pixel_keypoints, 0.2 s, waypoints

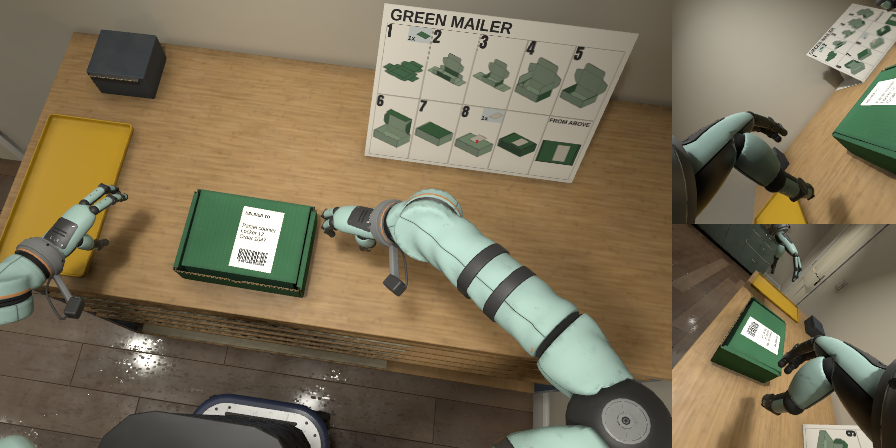R 19 23 819, -4 32 95, -87 -48 13, 41, tips 12 13 104, 18 66 105, 4 66 106. L -362 -8 831, 19 -10 98, -36 92 17, 70, tips 12 2 104, 20 -80 105, 6 -80 105. Base. Camera 950, 0 -35 -94

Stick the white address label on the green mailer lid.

R530488492541543492505511493t500500500i500500500m500500500 L224503500268529500284453500t500500500i500500500m500500500 B500500500
